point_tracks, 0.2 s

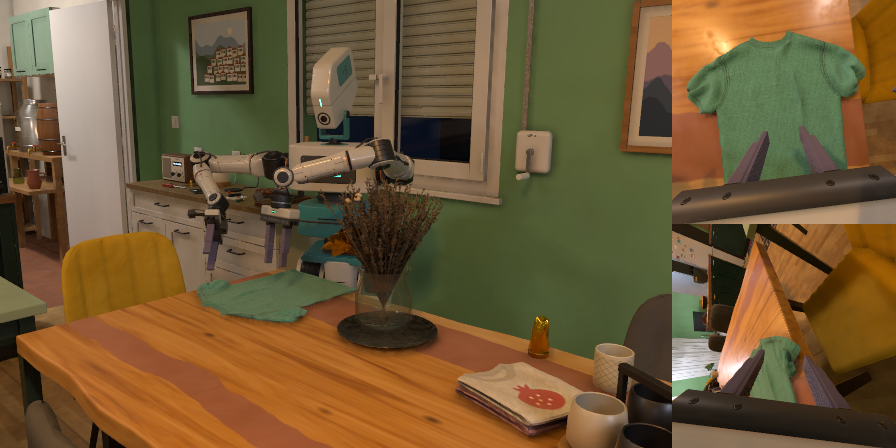R -414 113 1978, 2 73 -69, -2 69 72, 71. L -186 114 1858, -10 99 8, -72 -13 68, 55. Base. Camera 1342, 0 -98 -20
0: (212.5, 230.8, 2.061)
1: (206.0, 248.6, 1.945)
2: (209.8, 266.6, 2.011)
10: (278.2, 221.3, 1.848)
11: (266.5, 258.0, 1.883)
12: (282.6, 262.3, 1.832)
base: (0.000, 0.000, 0.000)

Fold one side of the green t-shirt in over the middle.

0: (211.0, 230.2, 2.074)
1: (203.5, 247.9, 1.959)
2: (207.8, 265.8, 2.025)
10: (274.1, 220.9, 1.854)
11: (262.7, 257.4, 1.890)
12: (277.9, 261.8, 1.838)
base: (0.000, 0.000, 0.024)
